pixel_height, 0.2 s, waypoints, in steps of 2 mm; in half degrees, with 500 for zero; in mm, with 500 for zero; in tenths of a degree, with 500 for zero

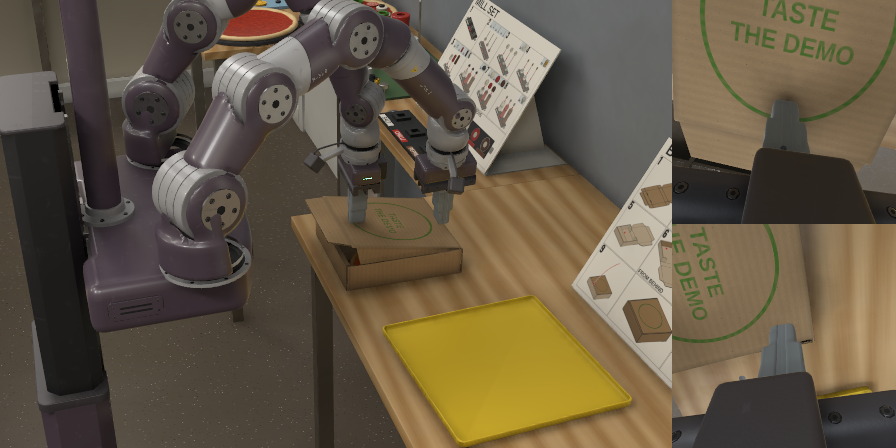R 177 846 1551, -1 98 20, 96 -5 27, 0. L 30 861 1579, -4 99 12, 27 12 -96, 0. Base. Camera 1896, 0 49 87, 100 1 0

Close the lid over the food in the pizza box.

R438215515501500501500 L356214517499500499501 B500500500
